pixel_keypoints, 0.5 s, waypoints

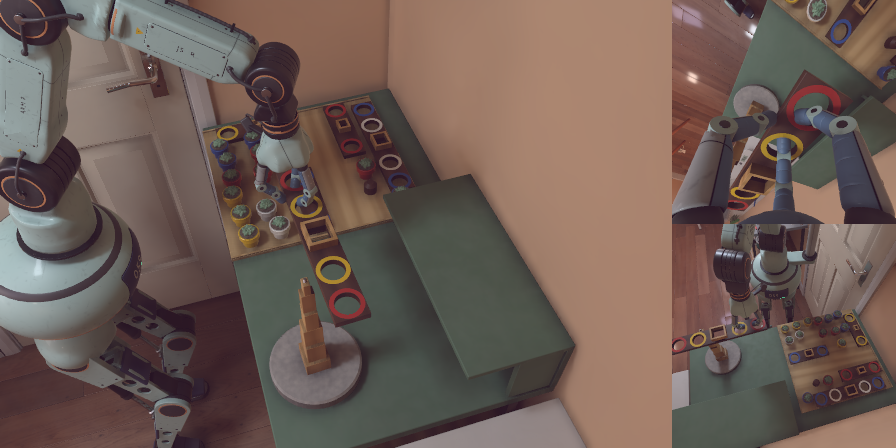R -79 -53 1130, 6 67 74, 95 -26 16, 23, tips 0 -17 145, 18 10 145, -19 11 146. Base. Camera 1130, -4 -65 -76

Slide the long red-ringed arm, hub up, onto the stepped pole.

R427412432429496437446490435t500522488i463484473m539485471
